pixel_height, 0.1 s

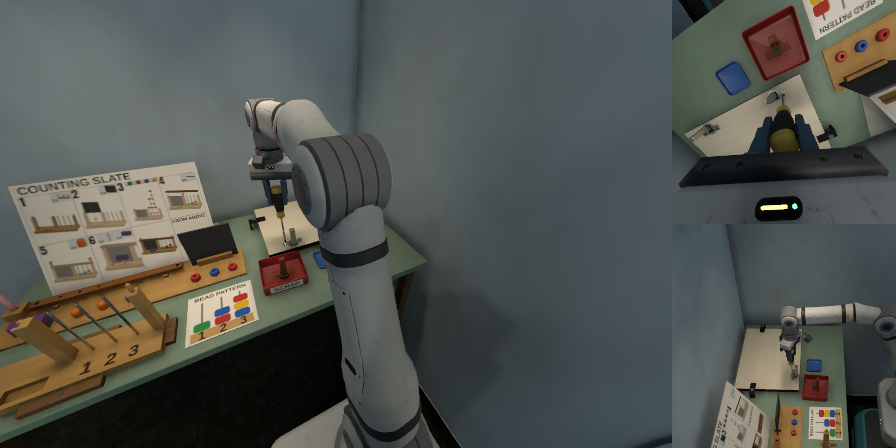R -169 319 570, 0 100 0, -100 0 -6, 31. Base. Camera 515, 0 58 82, 100 0 0

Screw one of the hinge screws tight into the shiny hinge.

R277200192500560499469 B500500500
